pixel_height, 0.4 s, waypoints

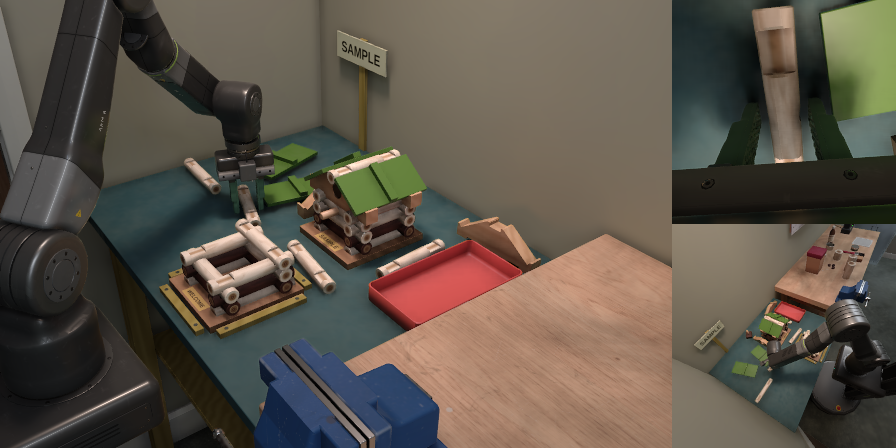R -187 727 1256, 0 100 0, 96 0 27, 39. Base. Camera 743, -1 52 85, 100 1 0

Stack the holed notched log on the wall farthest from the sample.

R248204017500500500461 B500500500
